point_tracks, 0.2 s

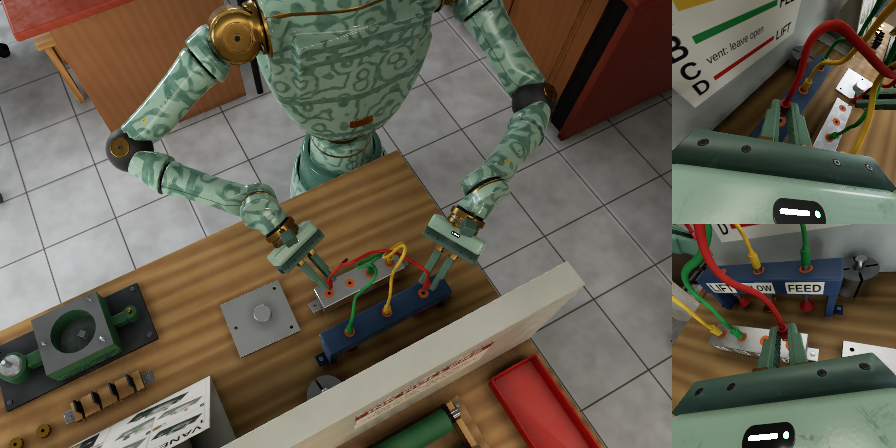R -20 117 1168, 65 74 20, -67 67 -32, 12. L 182 112 1101, -48 86 17, -81 -51 29, 12. Base. Camera 1185, -2 -46 -89
0: (287.0, 237.4, 1.144)
1: (330.7, 274.3, 1.173)
2: (320.3, 285.2, 1.163)
10: (460.0, 227.2, 1.081)
11: (421.4, 275.8, 1.106)
12: (435.5, 284.6, 1.096)
base: (0.000, 0.000, 0.000)

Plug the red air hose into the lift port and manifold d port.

0: (286.3, 238.4, 1.145)
1: (328.0, 277.5, 1.171)
2: (321.5, 284.3, 1.165)
10: (459.9, 227.4, 1.083)
11: (424.0, 277.8, 1.104)
12: (432.8, 283.2, 1.099)
